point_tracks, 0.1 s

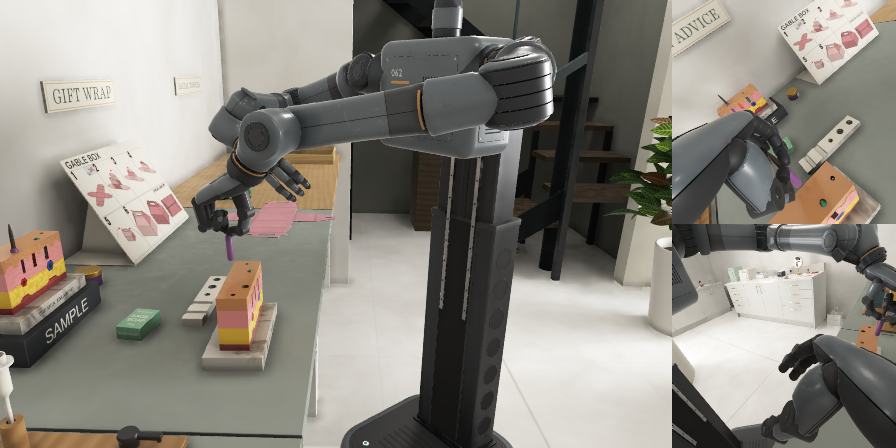R -88 -95 1121, 68 61 40, 27 30 -92, 62, tips 16 7 124, 27 86 125, 6 86 125, -16 85 121. L -193 20 849, 2 90 43, 96 10 -25, 0, tips 17 -35 107, 24 -52 109, 6 -44 70, -13 -41 62. Base. Camera 471, 1 -95 -30
0: (259.1, 147.7, 1.073)
1: (294.1, 178.6, 1.158)
2: (300.9, 186.3, 1.083)
3: (0.016, 0.007, 0.124)
4: (0.027, 0.086, 0.125)
5: (0.006, 0.086, 0.125)
6: (-0.016, 0.085, 0.121)
10: (217.4, 170.3, 0.797)
11: (231.1, 235.1, 0.846)
12: (220.9, 233.9, 0.851)
13: (0.017, -0.035, 0.107)
14: (0.024, -0.052, 0.109)
15: (0.006, -0.044, 0.070)
16: (-0.013, -0.041, 0.062)
base: (0.000, 0.000, 0.000)

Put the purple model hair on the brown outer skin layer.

0: (259.1, 147.6, 1.073)
1: (294.0, 178.5, 1.159)
2: (300.9, 186.2, 1.083)
3: (0.017, 0.007, 0.124)
6: (-0.016, 0.086, 0.121)
10: (227.6, 175.3, 0.755)
11: (241.9, 243.1, 0.805)
12: (230.8, 241.8, 0.810)
13: (0.018, -0.037, 0.107)
14: (0.024, -0.050, 0.108)
